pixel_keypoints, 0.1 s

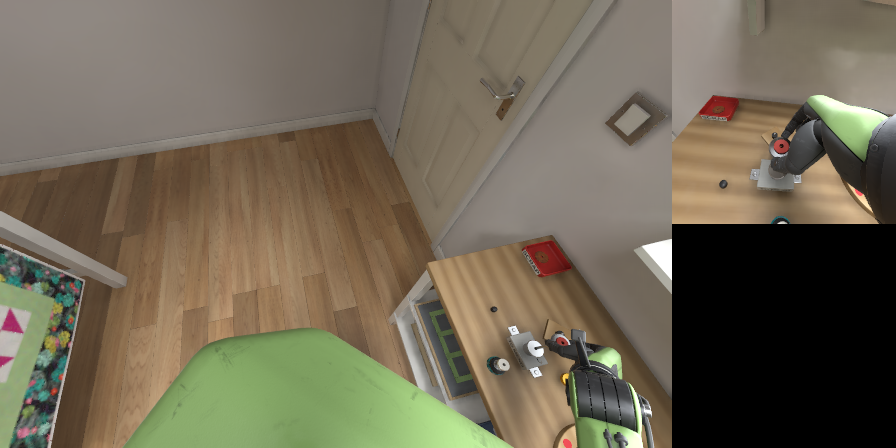R 496 262 594, 1 8 100, 100 2 -1, 21, tips 15 21 124, 15 70 125, 7 44 63, -10 42 56. Base. Camera 789, 0 -51 -86

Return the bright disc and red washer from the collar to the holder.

R779714509717678507729678508t501511498i502491498m500500500r500500500 B500500500
